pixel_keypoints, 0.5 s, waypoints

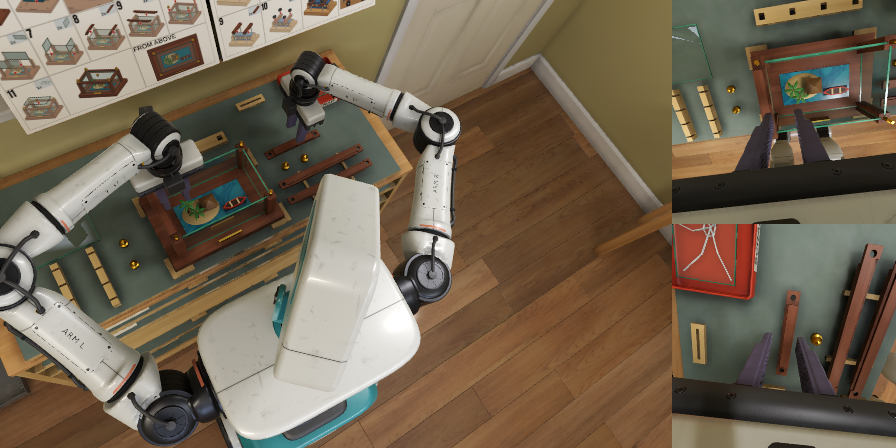R -104 -241 1327, -18 33 93, 51 83 -20, 36. L -332 -53 1066, -16 34 93, 84 -45 31, 32. Base. Camera 1237, 17 -35 -92

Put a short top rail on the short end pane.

R462327504453353503464379502 L265475453292500458267517457 B500500500
